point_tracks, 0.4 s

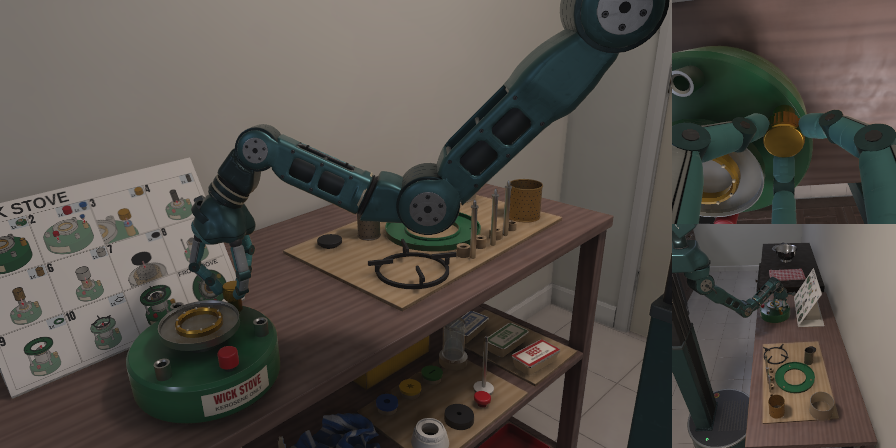R -173 102 936, 5 92 39, 100 -8 5, 28, tips 0 -23 152, 20 11 151, -19 11 152. Base. Camera 557, -6 -92 -39
0: (221.9, 217.8, 0.890)
1: (216.6, 285.6, 0.935)
2: (245.8, 283.3, 0.937)
3: (0.000, -0.023, 0.152)
4: (0.020, 0.011, 0.151)
5: (-0.019, 0.011, 0.152)
base: (0.000, 0.000, 0.000)

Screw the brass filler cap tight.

0: (221.9, 217.3, 0.890)
1: (215.7, 287.7, 0.927)
2: (247.4, 280.2, 0.945)
3: (0.000, -0.026, 0.152)
4: (0.022, 0.013, 0.152)
5: (-0.021, 0.013, 0.152)
